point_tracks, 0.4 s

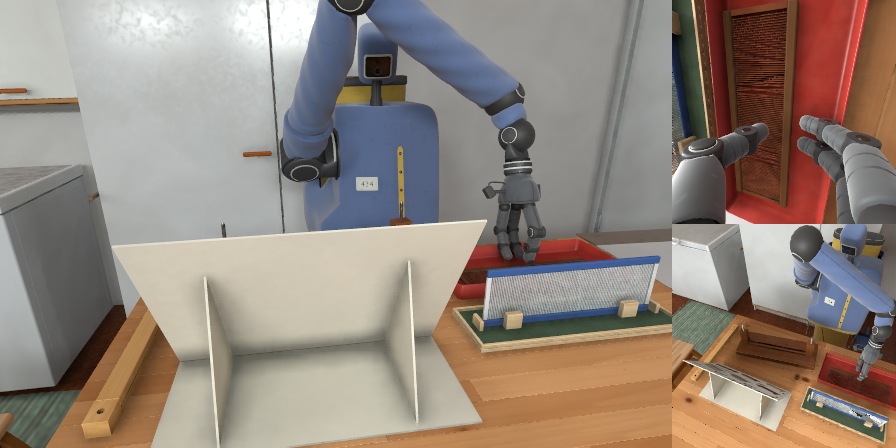R 423 65 944, 6 100 4, -12 -4 99, 39, tips 0 -32 176, 15 30 178, -15 29 178. Base. Camera 1283, -2 -94 -33
0: (517.8, 198.7, 0.938)
1: (527.3, 252.6, 0.914)
2: (512.7, 249.9, 0.973)
3: (0.000, -0.032, 0.176)
4: (0.015, 0.030, 0.178)
5: (-0.015, 0.029, 0.178)
base: (0.000, 0.000, 0.000)

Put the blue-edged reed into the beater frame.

0: (520.2, 185.7, 0.923)
1: (527.9, 240.0, 0.906)
2: (515.8, 238.3, 0.953)
3: (0.000, -0.025, 0.175)
4: (0.015, 0.023, 0.177)
5: (-0.015, 0.023, 0.177)
